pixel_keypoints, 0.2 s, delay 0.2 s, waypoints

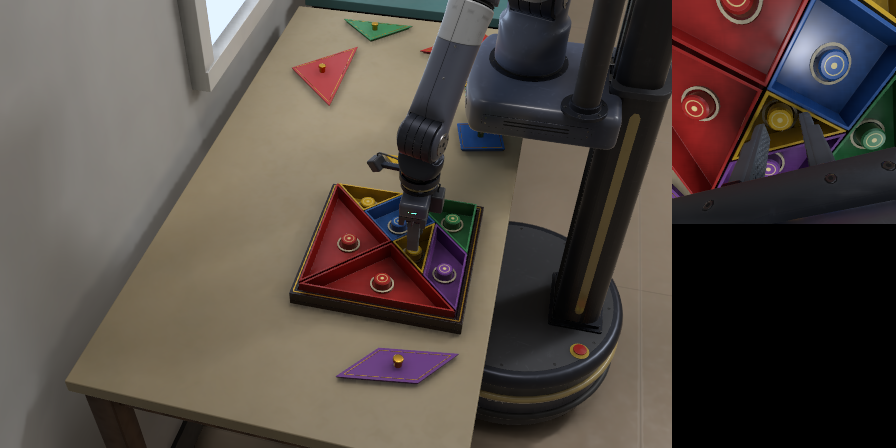R 144 22 1453, 1 73 69, 25 -67 70, 34. Base. Camera 1075, -2 -73 -68

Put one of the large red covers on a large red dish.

R555384537550474534556444536 B500499500
